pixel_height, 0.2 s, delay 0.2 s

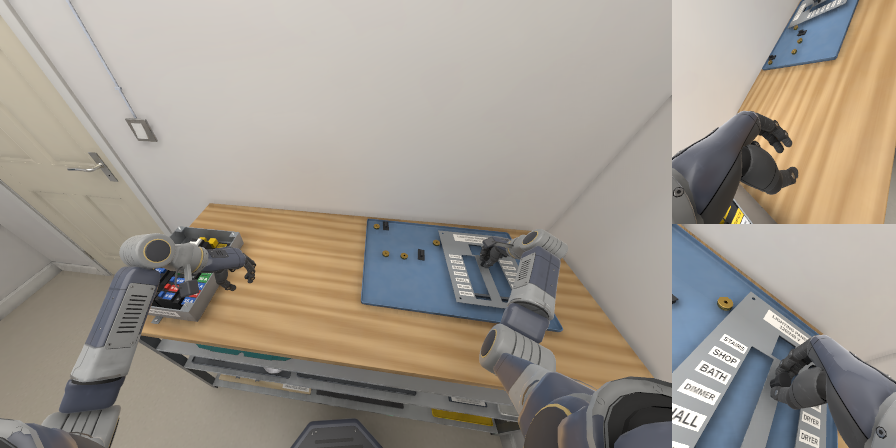R 523 628 483, 0 100 0, 20 0 98, 15, tips 15 31 126, 21 62 127, 4 60 127, -10 40 66, -22 39 59. L -262 536 340, 0 100 0, -75 0 -66, 29, tips 15 -25 125, 24 -69 126, 6 -69 125, -10 -41 66, -21 -39 59. Base. Head -3 43. Camera 673, 0 68 73, 100 0 0

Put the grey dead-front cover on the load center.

R485260045500500500485t502535486i499484496m501487492r500500500l500500500 L239281137500500500501t500501500i500500500m500500500l500500500 B500500500
